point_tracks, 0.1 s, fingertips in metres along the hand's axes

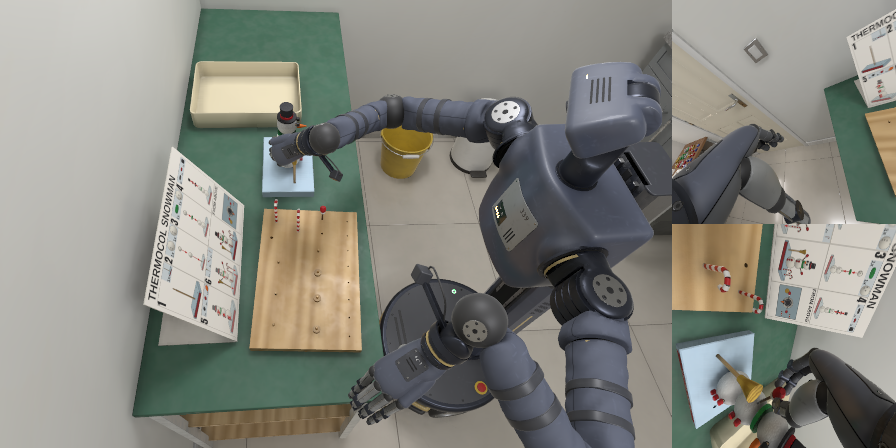R -136 -209 1185, -13 -38 92, -88 48 7, 10, tips 15 33 124, 23 60 125, 6 57 125, -10 42 57, -22 41 52. L 83 263 721, -7 54 84, 87 -37 31, 96, tips 15 12 123, 21 -106 124, 4 -106 125, -13 -107 122, -28 -104 102. Base. Camera 1090, 7 -54 -84
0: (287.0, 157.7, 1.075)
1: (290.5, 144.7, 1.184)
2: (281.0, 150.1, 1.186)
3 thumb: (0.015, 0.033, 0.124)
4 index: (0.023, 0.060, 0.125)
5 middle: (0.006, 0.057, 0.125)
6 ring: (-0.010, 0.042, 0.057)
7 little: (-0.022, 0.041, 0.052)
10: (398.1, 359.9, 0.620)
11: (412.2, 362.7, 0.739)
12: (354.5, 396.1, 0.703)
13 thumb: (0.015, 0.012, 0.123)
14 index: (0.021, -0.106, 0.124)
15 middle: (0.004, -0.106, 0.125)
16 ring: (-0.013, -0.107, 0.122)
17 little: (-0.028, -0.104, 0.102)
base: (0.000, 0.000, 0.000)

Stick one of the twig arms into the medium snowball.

0: (286.7, 157.5, 1.077)
1: (288.3, 145.4, 1.186)
2: (282.1, 149.0, 1.187)
3 thumb: (0.016, 0.041, 0.122)
4 index: (0.022, 0.055, 0.124)
5 middle: (0.007, 0.054, 0.123)
6 ring: (-0.011, 0.042, 0.057)
10: (398.2, 359.9, 0.620)
11: (412.2, 362.7, 0.740)
12: (354.5, 396.1, 0.703)
